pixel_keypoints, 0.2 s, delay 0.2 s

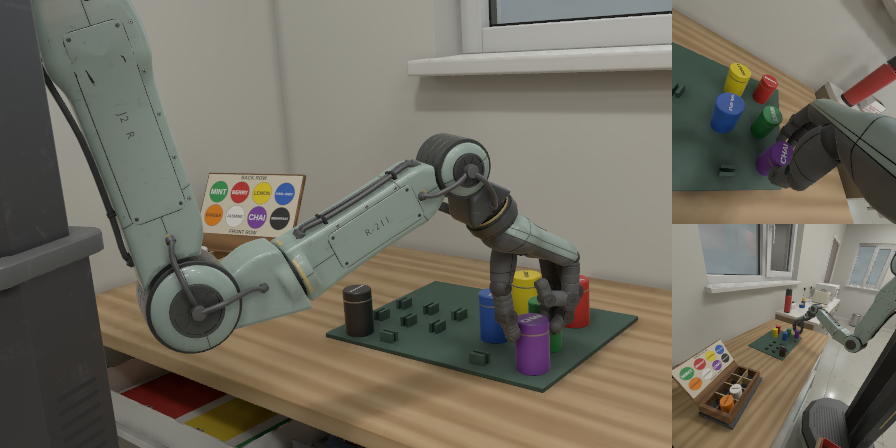R 260 130 1079, 8 97 23, 91 -16 38, 40, tips 19 25 149, 31 84 151, 8 84 150, -14 48 80. Base. Camera 1274, -8 -97 -23

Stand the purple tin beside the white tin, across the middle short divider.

R692508499681644502707634496t501515498i499492498m500494499r500500496
